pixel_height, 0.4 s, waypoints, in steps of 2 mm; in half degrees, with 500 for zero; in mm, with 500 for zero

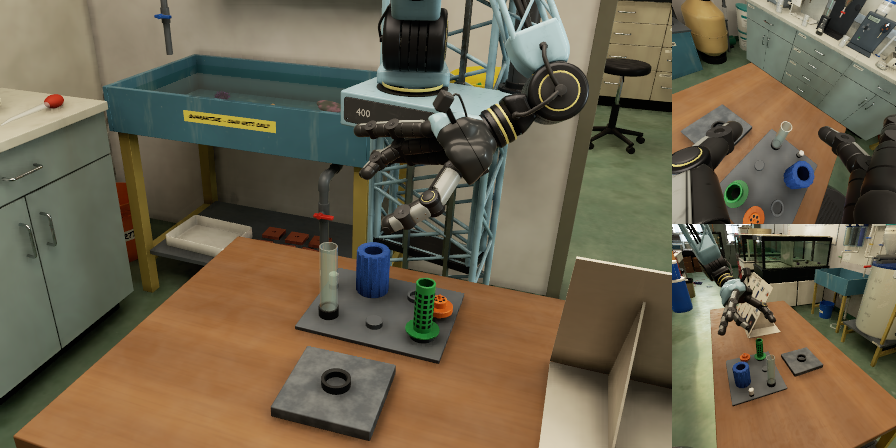R 72 378 852, -85 52 -7, -21 -22 95, 104, tips 0 -69 176, 30 125 157, 0 58 178, -30 125 157. Camera 1477, 0 45 89, 100 0 0

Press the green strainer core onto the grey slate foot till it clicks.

R420224530489490474470t500513500i500500500m500481500r500500500
